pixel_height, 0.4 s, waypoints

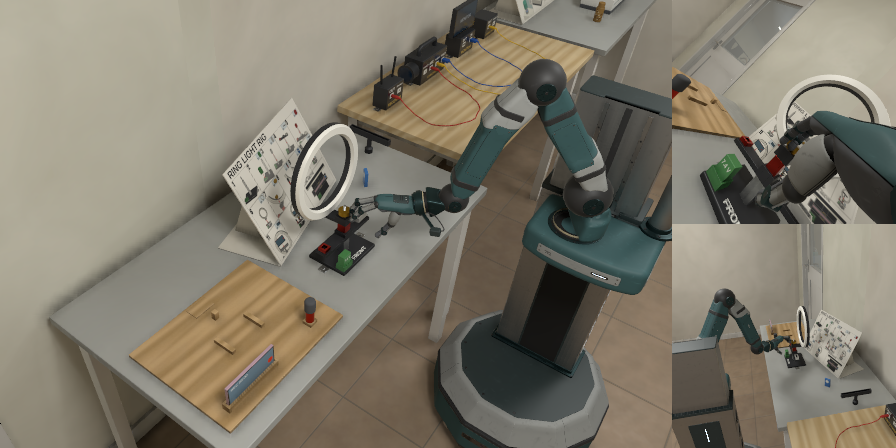R 110 1032 1203, -61 79 4, -79 -61 5, 73, tips 15 1 124, 22 88 126, 4 89 125. Base. Camera 1148, 2 65 76, 100 -3 0

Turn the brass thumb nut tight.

R351219115500499500505t500500500i500504499m500506501 B500500499
